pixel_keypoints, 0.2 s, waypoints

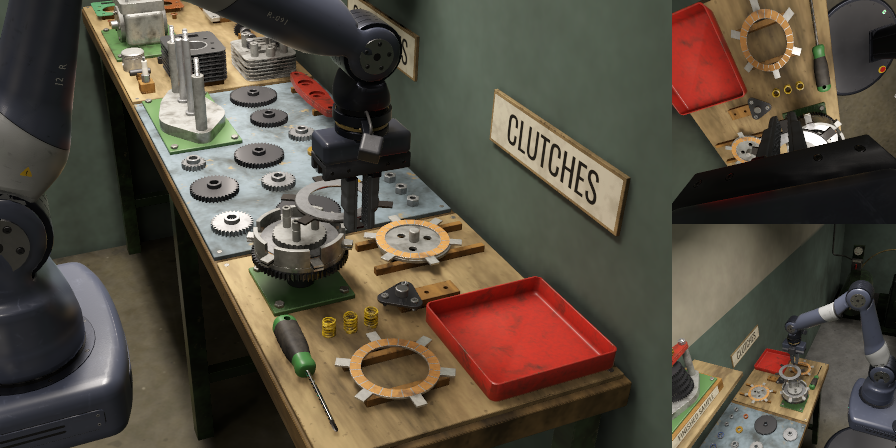R 29 -6 1098, -1 87 50, -93 18 -33, 13. Base. Camera 715, 0 -86 -51

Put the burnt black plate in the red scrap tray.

R552367488556497487542502490
